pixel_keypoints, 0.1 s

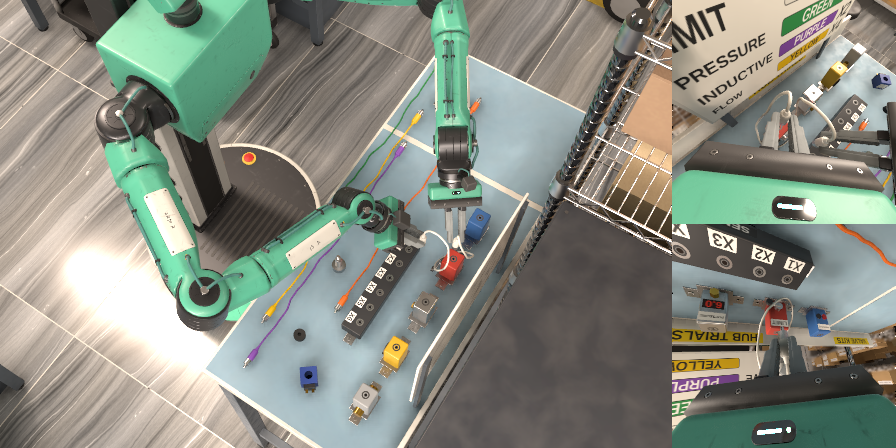R 184 34 1784, 71 34 61, 5 -89 44, 13. L 264 28 1752, 7 95 30, -100 7 0, 13. Base. Camera 1759, -3 -44 -90

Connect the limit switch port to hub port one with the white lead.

R538486523571527520574515517 L612447508612525508621522508 B500500500
